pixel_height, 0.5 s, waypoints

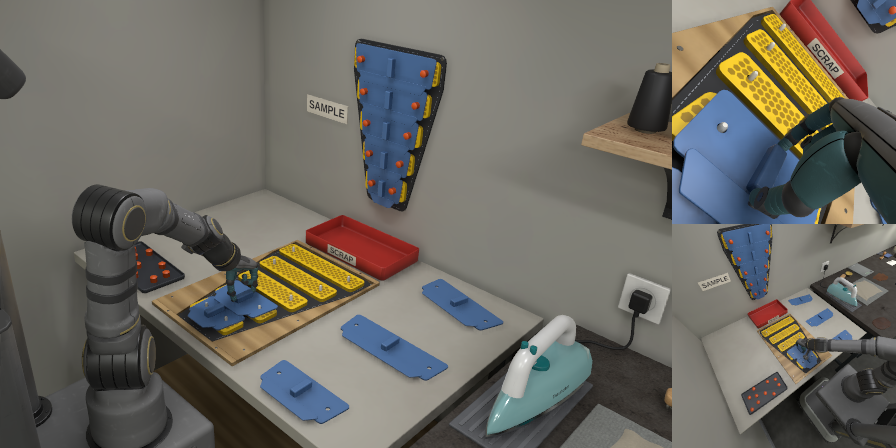R -179 769 1188, 0 100 0, 71 0 71, 27, tips 13 11 105, 13 65 106, 5 37 53. Base. Camera 809, 2 44 90, 100 -4 0

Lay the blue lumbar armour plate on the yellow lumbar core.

R243292038500500500485t501511499i501489498m500500500 B500500500
